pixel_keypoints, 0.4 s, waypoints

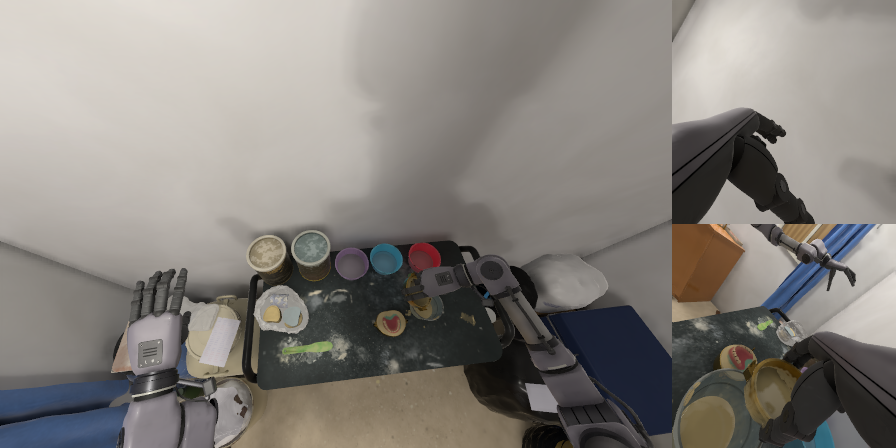R 264 220 718, -26 42 87, -94 8 -32, 76, tips 15 1 124, 25 91 125, 5 92 125, -12 43 55, -28 40 50. L -329 154 478, -30 -44 85, -11 90 43, 96, tips 15 12 123, 26 -105 124, 5 -106 125, -16 -106 122, -40 -102 103. Base. Head -10 58. Camera 852, 0 -53 -85

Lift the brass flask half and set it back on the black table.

R602587494593597487570604503t504534497i499482499m500484498r500500500l500500500 L326682500 B500500500 E500500
